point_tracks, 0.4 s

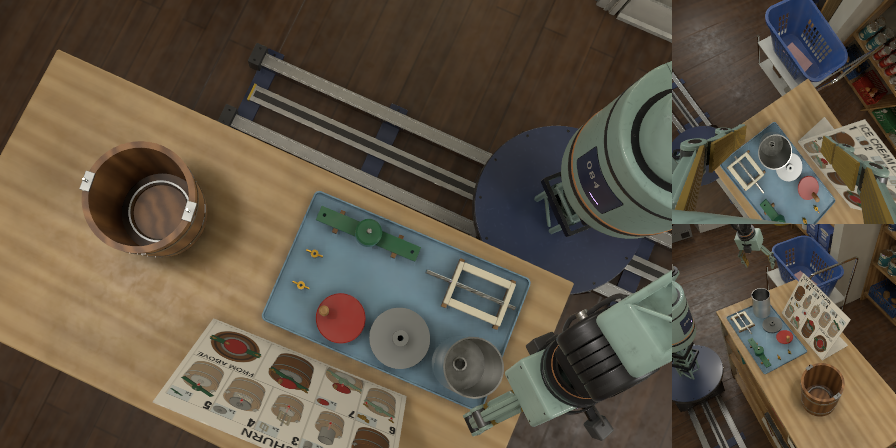R 284 282 1141, -7 40 91, -92 33 -21, 140. Base. Camera 1506, 1 -14 -99
0: (542.9, 388.9, 1.032)
1: (561.3, 384.7, 1.159)
2: (472.2, 423.5, 1.124)
base: (0.000, 0.000, 0.000)

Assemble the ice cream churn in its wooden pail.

0: (509.3, 375.3, 1.102)
1: (527.4, 348.7, 1.231)
2: (452.0, 405.2, 1.206)
